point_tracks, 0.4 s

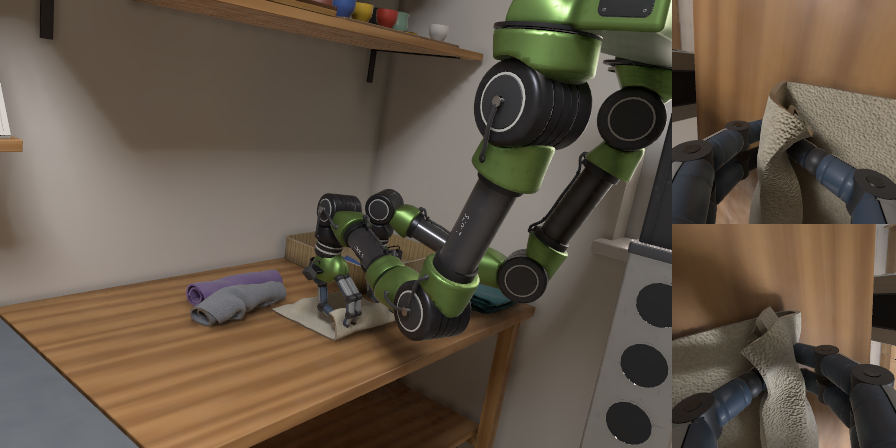R 126 193 1423, 27 95 -13, 66 -28 -70, 9, tips 0 -11 144, 12 14 147, -12 15 147. L 15 207 1300, 27 96 -12, -73 29 62, 9, tips 0 10 142, 12 -16 147, -12 -16 147. Base. Camera 533, 13 -96 -23
0: (374.6, 255.9, 1.438)
1: (384.4, 306.1, 1.433)
2: (393.2, 303.8, 1.413)
3: (0.000, -0.011, 0.144)
4: (0.012, 0.014, 0.147)
5: (-0.012, 0.015, 0.147)
10: (327.3, 265.3, 1.315)
11: (337.3, 320.4, 1.309)
12: (347.2, 317.8, 1.291)
13: (0.000, 0.010, 0.142)
14: (0.012, -0.016, 0.147)
15: (-0.012, -0.016, 0.147)
base: (0.000, 0.000, 0.000)

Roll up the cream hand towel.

0: (376.3, 253.5, 1.434)
1: (378.2, 304.2, 1.446)
2: (393.7, 302.8, 1.411)
3: (0.000, -0.024, 0.146)
4: (0.012, 0.021, 0.147)
5: (-0.012, 0.022, 0.147)
10: (328.9, 262.6, 1.311)
11: (331.4, 318.0, 1.320)
12: (347.0, 316.6, 1.292)
13: (0.000, 0.021, 0.145)
14: (0.012, -0.021, 0.147)
15: (-0.012, -0.020, 0.147)
